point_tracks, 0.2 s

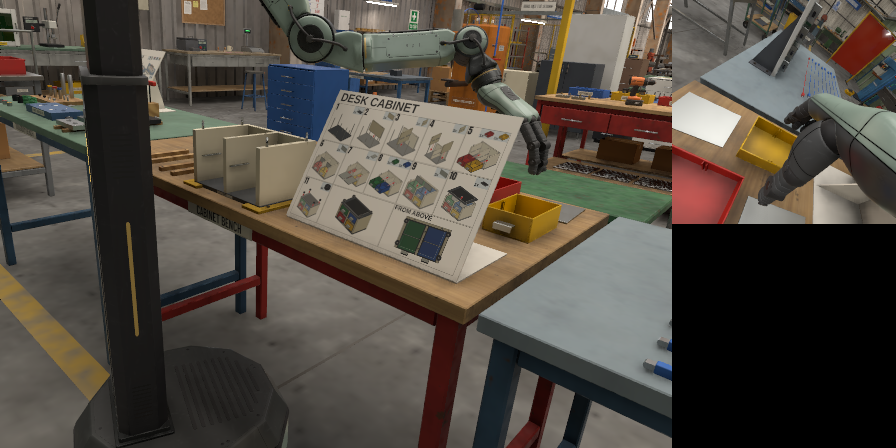R 387 -144 1130, 0 92 39, 67 29 -68, 115, tips 19 -13 147, 28 125 149, 5 126 150, -16 126 146. Base. Camera 1233, 6 -94 -34
0: (517.7, 102.7, 1.083)
1: (483.3, 151.7, 1.176)
2: (538.8, 164.1, 1.084)
3: (0.019, -0.013, 0.147)
4: (0.028, 0.125, 0.149)
5: (0.005, 0.126, 0.150)
6: (-0.016, 0.126, 0.146)
base: (0.000, 0.000, 0.000)

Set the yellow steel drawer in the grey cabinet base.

0: (526.7, 113.2, 1.036)
1: (490.2, 163.3, 1.129)
2: (550.5, 176.6, 1.042)
5: (0.006, 0.126, 0.150)
6: (-0.016, 0.127, 0.146)
